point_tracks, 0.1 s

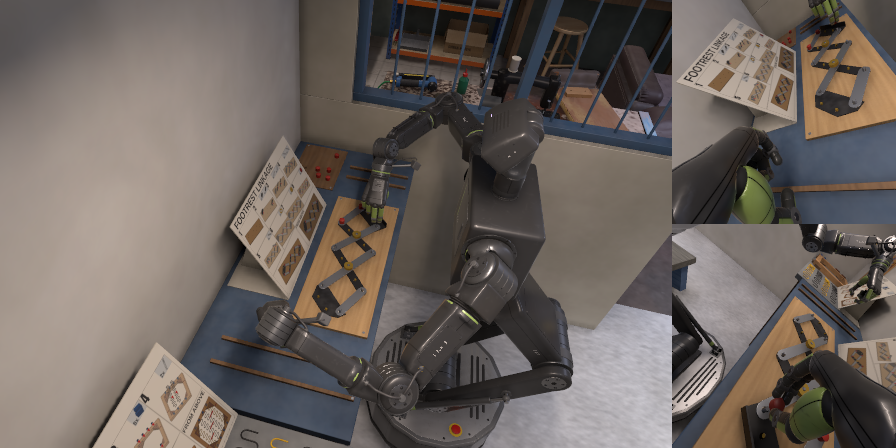R 136 -24 1549, -4 70 71, -25 68 -68, 10, tips 16 32 124, 24 58 126, 7 57 126, -10 43 56, -22 41 51. L -132 268 1173, -4 70 71, 17 71 -69, 18, tips 17 -24 106, 17 -70 108, 6 -43 74, -10 -40 66, -21 -39 60. Base. Camera 1950, 4 -70 -71
0: (380.6, 188.1, 1.463)
1: (377.5, 212.6, 1.559)
2: (375.7, 218.8, 1.538)
3: (0.016, 0.032, 0.124)
4: (0.024, 0.058, 0.126)
5: (0.007, 0.057, 0.126)
6: (-0.010, 0.043, 0.056)
7: (-0.022, 0.041, 0.051)
10: (279.5, 303.2, 1.088)
11: (282.5, 338.0, 1.160)
12: (281.0, 324.8, 1.186)
13: (0.017, -0.024, 0.106)
14: (0.017, -0.070, 0.108)
15: (0.006, -0.043, 0.074)
16: (-0.010, -0.040, 0.066)
17: (-0.021, -0.039, 0.060)
base: (0.000, 0.000, 0.000)

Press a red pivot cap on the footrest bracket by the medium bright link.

0: (380.2, 191.0, 1.472)
1: (377.0, 216.2, 1.564)
2: (375.8, 220.4, 1.550)
3: (0.016, 0.045, 0.121)
4: (0.022, 0.050, 0.123)
5: (0.006, 0.050, 0.123)
6: (-0.011, 0.042, 0.056)
7: (-0.021, 0.040, 0.051)
10: (279.3, 303.3, 1.088)
11: (282.4, 338.1, 1.160)
12: (280.9, 324.9, 1.186)
13: (0.016, -0.023, 0.106)
14: (0.017, -0.071, 0.108)
16: (-0.010, -0.040, 0.065)
